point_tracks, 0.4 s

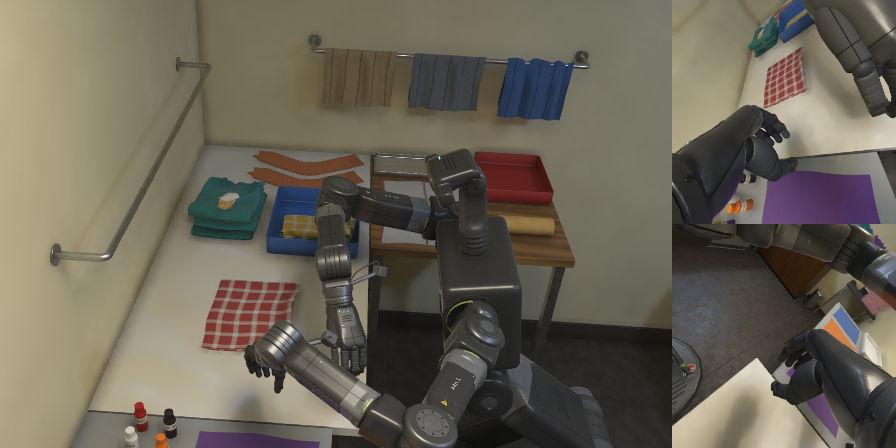R 33 300 1553, -5 83 55, 31 54 -78, 32, tips 15 23 124, 21 70 125, 4 70 125, -13 71 122, -27 73 109. L -128 323 1504, -4 83 55, 31 54 -78, 32, tips 15 -23 124, 21 -70 125, 4 -71 125, -13 -71 121, -27 -73 109. Base. Camera 1246, 4 -83 -55
0: (353.6, 319.7, 1.487)
1: (346.3, 353.8, 1.573)
2: (354.2, 370.4, 1.533)
3: (0.015, 0.023, 0.124)
4: (0.021, 0.070, 0.125)
5: (0.004, 0.070, 0.125)
6: (-0.013, 0.071, 0.122)
7: (-0.027, 0.073, 0.109)
10: (273.5, 335.1, 1.437)
11: (276.7, 386.9, 1.483)
12: (270.6, 369.2, 1.524)
13: (0.015, -0.023, 0.124)
14: (0.021, -0.070, 0.125)
15: (0.004, -0.071, 0.125)
16: (-0.013, -0.071, 0.121)
17: (-0.027, -0.073, 0.109)
base: (0.000, 0.000, 0.000)

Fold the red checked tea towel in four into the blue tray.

0: (352.9, 318.7, 1.489)
1: (345.8, 352.9, 1.575)
2: (353.7, 369.4, 1.534)
4: (0.021, 0.071, 0.125)
10: (273.0, 334.0, 1.440)
11: (276.2, 385.9, 1.485)
12: (270.2, 368.3, 1.526)
14: (0.021, -0.071, 0.126)
16: (-0.013, -0.070, 0.121)
base: (0.049, -0.053, -0.134)
